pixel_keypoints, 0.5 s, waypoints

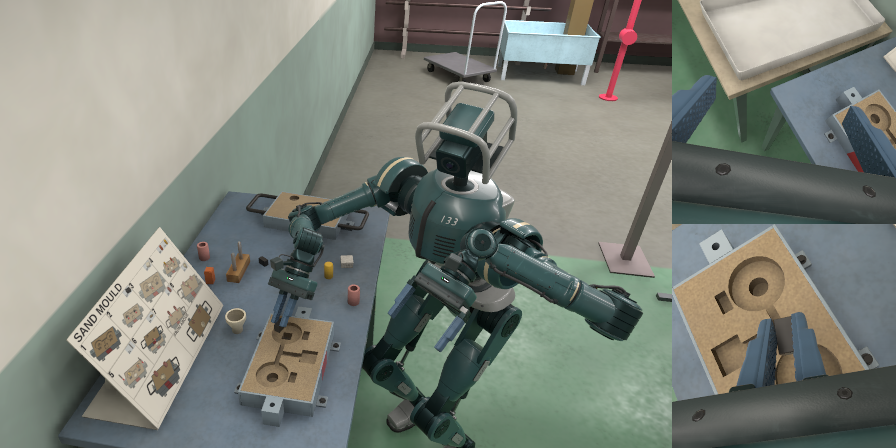R -141 241 1315, -34 94 -8, -87 -28 41, 15. L 158 203 1030, -62 78 -13, -67 -42 62, 110. Base. Camera 1067, 1 -83 -56

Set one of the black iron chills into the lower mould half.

R464621439462698436452696428 L615581500555627500605681500 B500500500
